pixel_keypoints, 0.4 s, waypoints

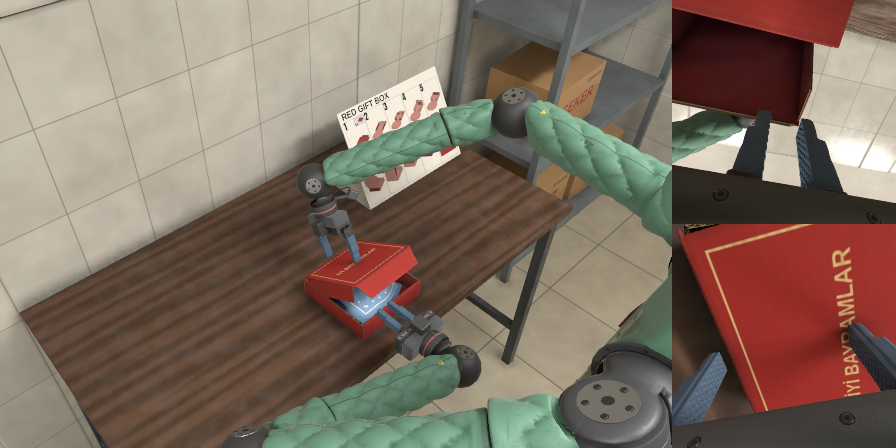R 15 79 1574, 33 88 34, 60 8 -79, 108. L 117 197 1398, -69 -49 54, -73 46 -51, 24. Base. Camera 1214, 0 -74 -68

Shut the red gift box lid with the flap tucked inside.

R490488503492545501520555505 L598664510551627509564611509 B500500500
